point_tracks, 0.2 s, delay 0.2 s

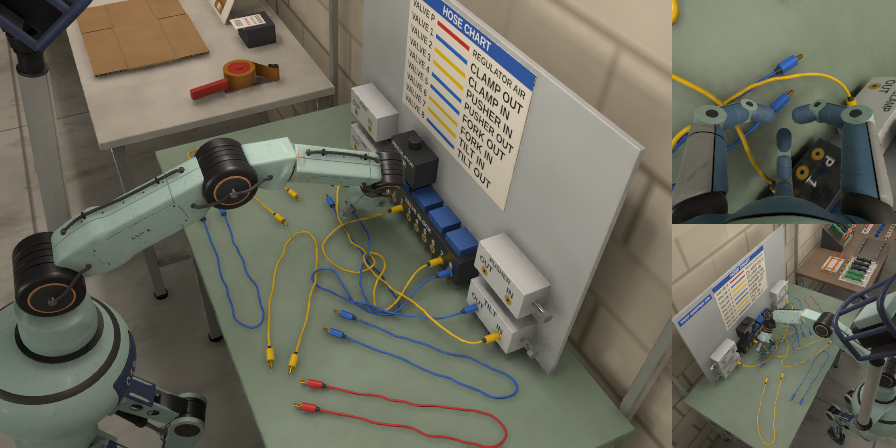R 45 -55 1580, -24 21 95, 62 -72 32, 22, tips 0 -19 133, 16 9 132, -16 9 132. Base. Camera 1105, 0 -72 -70
0: (367.3, 187.6, 1.466)
1: (348.1, 206.6, 1.573)
2: (358.5, 194.4, 1.587)
3: (0.000, -0.019, 0.133)
4: (0.016, 0.009, 0.132)
5: (-0.016, 0.009, 0.132)
base: (0.000, 0.000, 0.000)

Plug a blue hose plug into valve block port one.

0: (367.2, 192.0, 1.484)
1: (347.7, 210.4, 1.591)
2: (357.9, 198.4, 1.604)
5: (-0.016, 0.010, 0.132)
